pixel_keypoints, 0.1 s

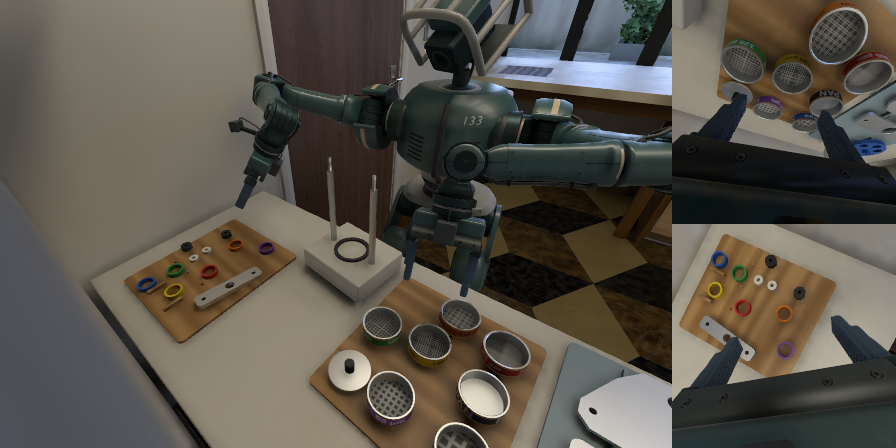R -221 -84 789, -50 69 52, 2 -59 81, 110. L 176 100 561, -14 96 24, 90 22 -38, 87. Base. Camera 573, -4 -81 -59

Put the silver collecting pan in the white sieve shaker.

R432403517 L611500523 B500500500
